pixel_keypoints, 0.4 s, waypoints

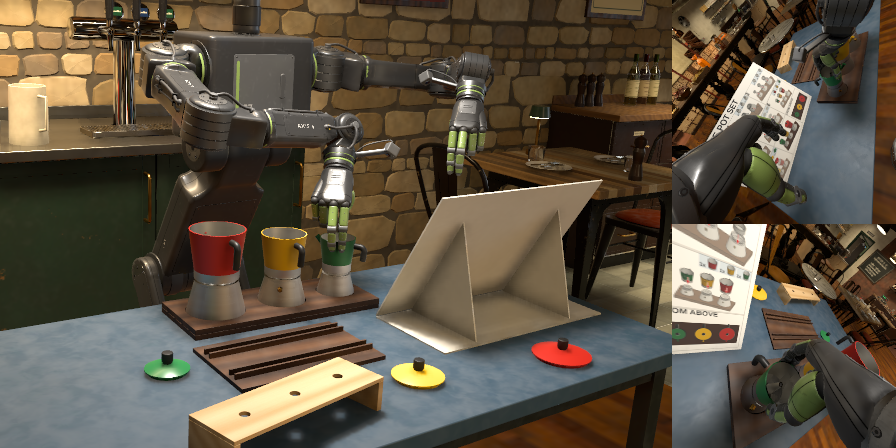R 6 31 1620, -5 97 25, -13 24 -96, 60, tips 15 9 124, 24 83 125, 6 84 125, -10 43 56, -22 42 51. L 256 -128 1782, -6 96 26, 18 -25 95, 86, tips 15 4 124, 24 -97 125, 6 -97 125, -10 -40 66, -21 -39 59. Base. Camera 567, 6 -96 -26

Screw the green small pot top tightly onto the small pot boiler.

R505431500504514499500528502t500499500i500501500m500501500r500500500l501499501 L623326500t500500500i500500500r500500500l500500500 B500500500
